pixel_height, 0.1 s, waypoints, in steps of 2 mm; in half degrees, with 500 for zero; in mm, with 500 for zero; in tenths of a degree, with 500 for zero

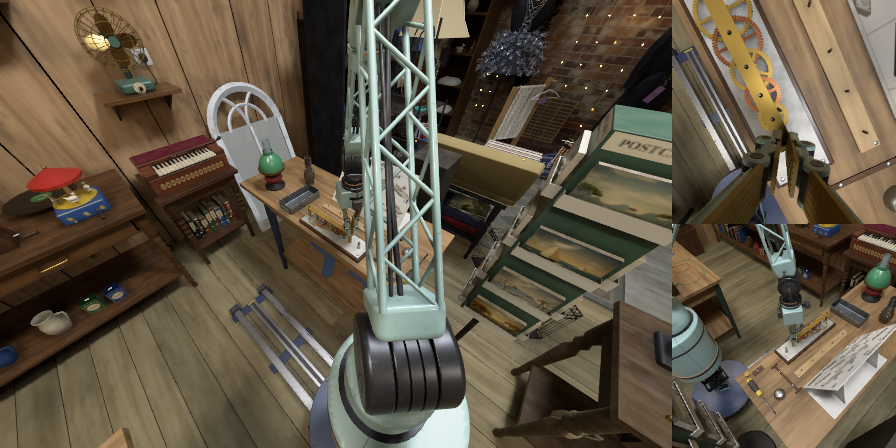R 65 712 684, 0 100 0, 97 0 24, 7. Base. Camera 1598, 0 70 71, 100 0 0

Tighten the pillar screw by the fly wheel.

R350231438500558500493 B500500500
